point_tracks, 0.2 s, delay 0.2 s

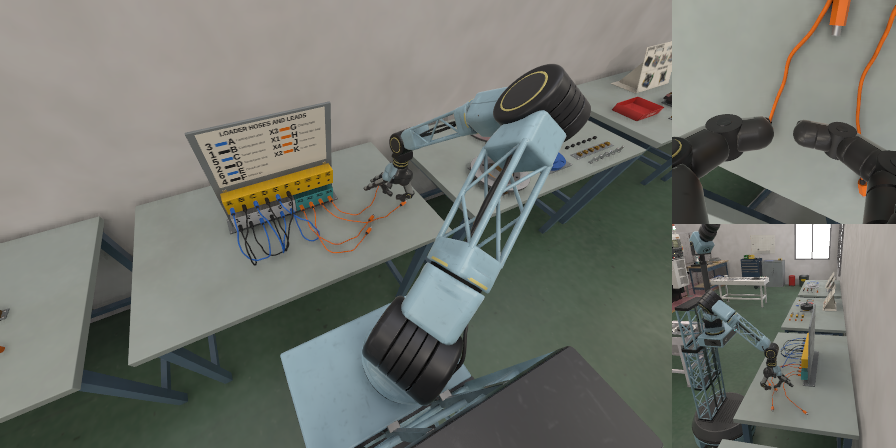R 256 -121 1131, 4 63 78, -82 -42 38, 15, tips 0 -21 157, 30 125 157, 0 18 160, -30 125 157. Base. Camera 914, 0 -62 -78
0: (397.0, 174.6, 1.038)
1: (396.6, 197.1, 1.125)
2: (389.4, 194.1, 1.138)
3: (0.000, -0.021, 0.157)
4: (0.030, 0.125, 0.157)
5: (0.000, 0.018, 0.160)
6: (-0.030, 0.125, 0.157)
base: (0.000, 0.000, 0.000)

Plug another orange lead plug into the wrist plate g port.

0: (402.6, 176.2, 1.052)
1: (401.8, 197.1, 1.144)
2: (395.4, 193.3, 1.159)
3: (0.000, -0.020, 0.157)
4: (0.030, 0.124, 0.157)
5: (0.000, 0.018, 0.159)
